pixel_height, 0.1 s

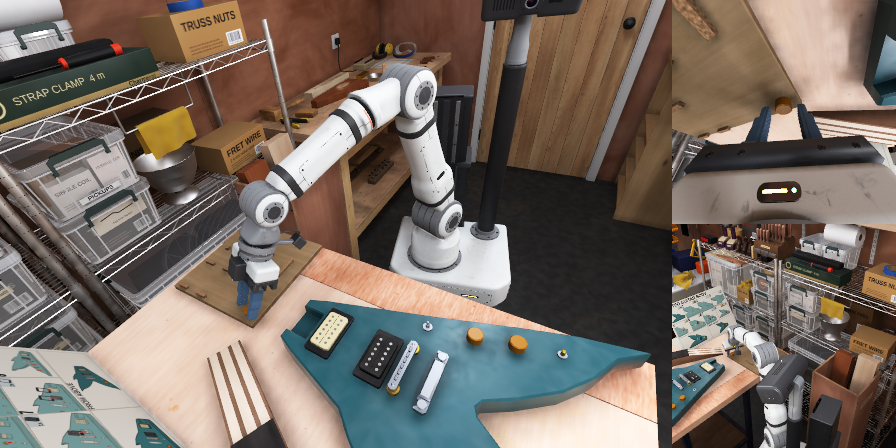R -249 526 437, -35 90 -27, 61 0 -79, 38. Base. Camera 561, -8 61 79, 99 13 0

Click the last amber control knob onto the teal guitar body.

R248307028
